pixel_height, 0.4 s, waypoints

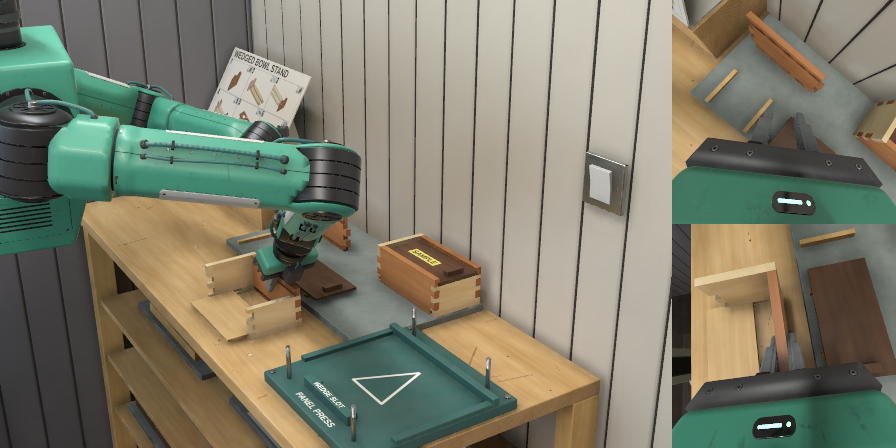R -142 811 1672, -29 80 52, 86 -1 51, 12. L -106 722 1856, 28 84 47, 87 -2 -49, 32. Base. Camera 861, -1 38 93, 100 2 0

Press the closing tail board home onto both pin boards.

R274283051500500500488 L307200134497450501500 B500500500
